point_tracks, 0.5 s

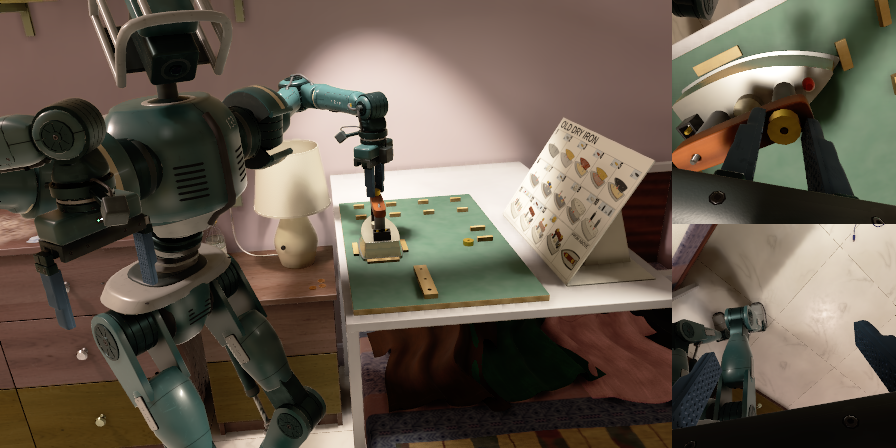R -281 88 702, 6 92 38, -55 35 -76, 110. L 98 -85 1406, 6 92 38, 57 -34 74, 31. Base. Camera 603, -6 -92 -38
0: (87.0, 203.6, 0.657)
1: (151.0, 272.5, 0.751)
2: (60.9, 318.9, 0.652)
10: (372.5, 141.8, 1.361)
11: (379.6, 185.9, 1.425)
12: (368.8, 192.0, 1.387)
base: (0.000, 0.000, 0.000)

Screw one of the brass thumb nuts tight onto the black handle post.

0: (87.1, 203.6, 0.657)
1: (151.0, 272.6, 0.751)
2: (60.9, 318.9, 0.652)
10: (372.4, 141.8, 1.361)
11: (369.5, 186.2, 1.428)
12: (379.2, 191.7, 1.384)
